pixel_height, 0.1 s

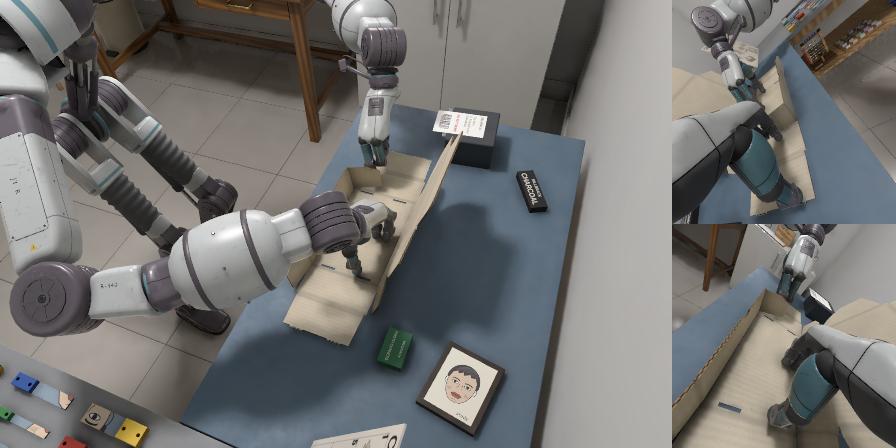R -3 858 621, 7 100 -3, 53 -1 85, 75, tips 21 10 153, 30 105 155, 6 105 154. L 35 851 875, 14 99 -3, 24 -1 97, 60, tips 21 -3 153, 22 -112 155, 8 -54 93. Base. Camera 881, -6 78 63, 100 8 0

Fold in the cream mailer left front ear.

R368257000500502500485t508505500i498499500m500499500 L377169031508499509501t500500500i499499499m501500500 B500500500
